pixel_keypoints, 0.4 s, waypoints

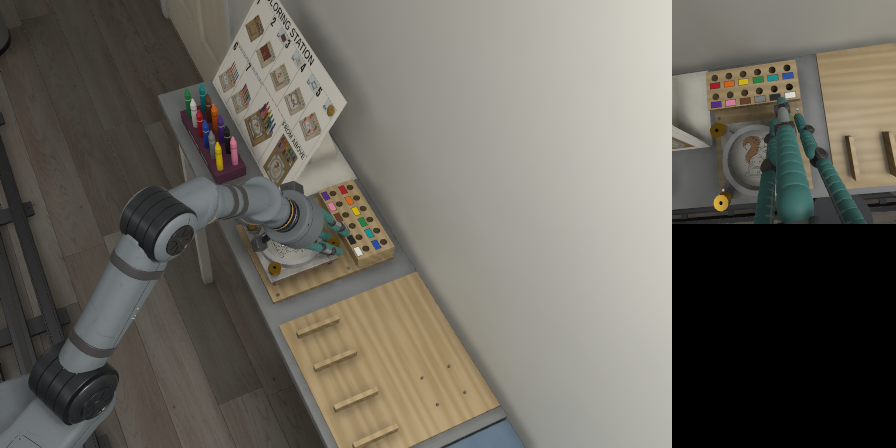R -1 32 1653, 47 24 85, 81 27 -52, 32. Base. Camera 2295, 4 -59 -81

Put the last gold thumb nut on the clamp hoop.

R467500503489517501505525504
